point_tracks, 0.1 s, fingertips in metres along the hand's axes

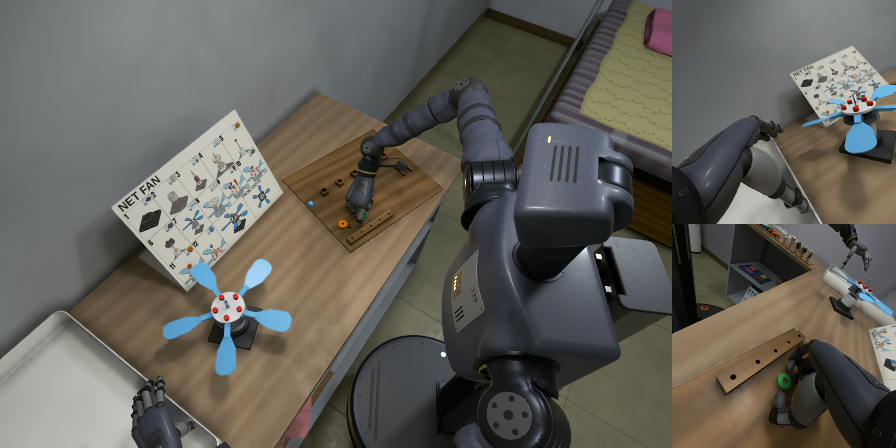R 93 -27 1335, 7 63 77, -42 72 -55, 21, tips 17 22 107, 17 72 108, 6 43 74, -10 40 66, -21 39 60. L -337 375 862, -14 1 99, 58 81 8, 96, tips 15 12 123, 21 -106 124, 4 -106 125, -13 -107 122, -28 -104 102. Base. Camera 1088, 5 -57 -82
0: (363.2, 188.7, 1.243)
1: (366.3, 210.2, 1.347)
2: (361.5, 219.2, 1.324)
3 thumb: (0.017, 0.022, 0.107)
4 index: (0.017, 0.072, 0.108)
5 middle: (0.006, 0.043, 0.074)
6 ring: (-0.010, 0.040, 0.066)
7 little: (-0.021, 0.039, 0.060)
10: (156.8, 431.6, 0.743)
11: (190.0, 424.8, 0.867)
12: (156.1, 381.3, 0.858)
13 thumb: (0.015, 0.012, 0.123)
14 index: (0.021, -0.106, 0.124)
15 middle: (0.004, -0.106, 0.125)
16 ring: (-0.013, -0.107, 0.122)
17 little: (-0.028, -0.104, 0.102)
base: (0.000, 0.000, 0.000)

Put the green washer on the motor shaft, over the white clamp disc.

0: (363.2, 189.0, 1.244)
1: (366.2, 210.4, 1.348)
2: (361.5, 219.3, 1.326)
4 index: (0.016, 0.072, 0.107)
7 little: (-0.021, 0.039, 0.059)
10: (156.8, 431.7, 0.743)
11: (190.0, 424.9, 0.867)
12: (156.1, 381.4, 0.858)
